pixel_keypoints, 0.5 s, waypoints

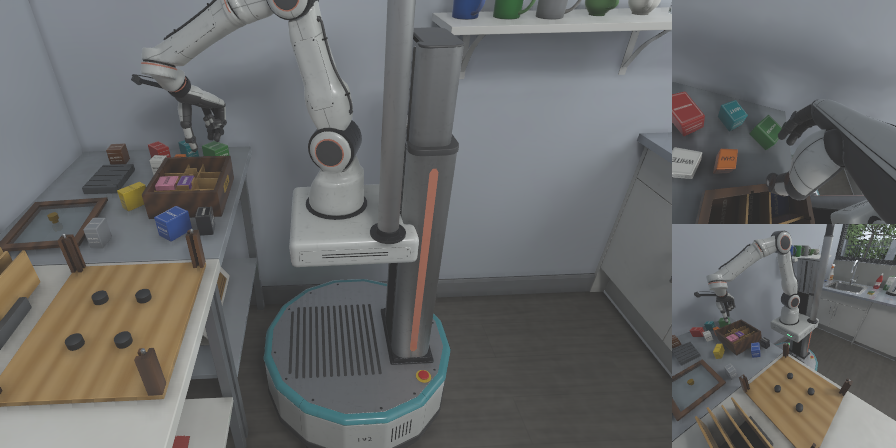R -411 -262 1392, 1 85 53, 43 -48 76, 69, tips 21 21 176, 34 111 178, 9 111 178, -14 57 93, -30 55 84. Base. Camera 1441, -1 -83 -55

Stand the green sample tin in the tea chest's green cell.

R371317561366378562389364557t500500500i500500500m501500500r500500499l500500500 B500500500
